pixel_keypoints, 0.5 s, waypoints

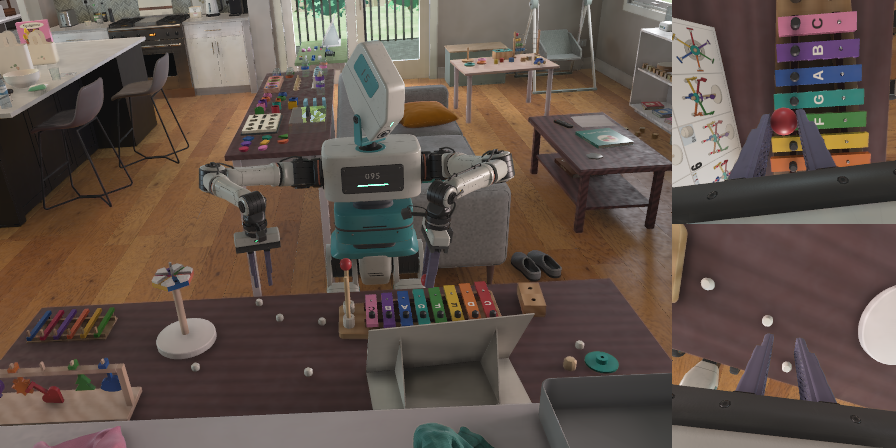R -219 173 1792, 7 89 45, -98 14 -13, 29. L 255 153 1657, -7 90 44, -6 -44 89, 33. Base. Camera 1830, -7 -89 -45

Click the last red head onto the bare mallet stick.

R422532500 L525497509520548506523560511
